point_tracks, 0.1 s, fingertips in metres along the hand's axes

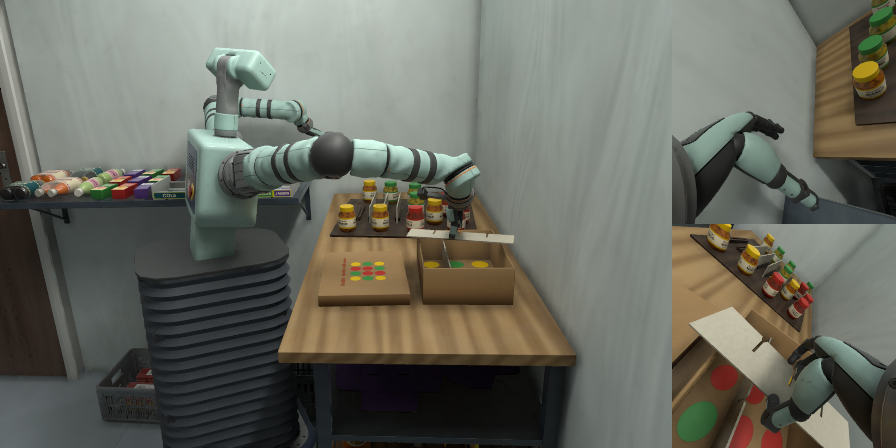R 285 31 1286, 0 96 29, 34 -28 90, 32, tips 13 10 92, 13 71 91, 5 37 54. L -60 -267 2045, 4 95 31, -82 21 -54, 81, tips 13 10 103, 18 -89 104, 3 -90 105. Base. Camera 546, -4 -95 -31
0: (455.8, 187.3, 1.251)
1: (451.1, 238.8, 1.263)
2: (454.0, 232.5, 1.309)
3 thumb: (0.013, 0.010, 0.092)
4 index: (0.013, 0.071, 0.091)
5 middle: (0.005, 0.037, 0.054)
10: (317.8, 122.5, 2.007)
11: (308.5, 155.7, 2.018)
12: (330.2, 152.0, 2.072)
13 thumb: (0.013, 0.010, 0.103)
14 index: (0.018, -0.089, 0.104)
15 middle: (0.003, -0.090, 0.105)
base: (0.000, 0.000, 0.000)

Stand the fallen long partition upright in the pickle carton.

0: (455.2, 191.7, 1.255)
1: (451.1, 242.0, 1.273)
2: (452.9, 237.3, 1.306)
3 thumb: (0.013, 0.013, 0.090)
4 index: (0.014, 0.065, 0.090)
10: (317.8, 122.5, 2.008)
11: (308.5, 155.7, 2.018)
12: (330.2, 152.0, 2.072)
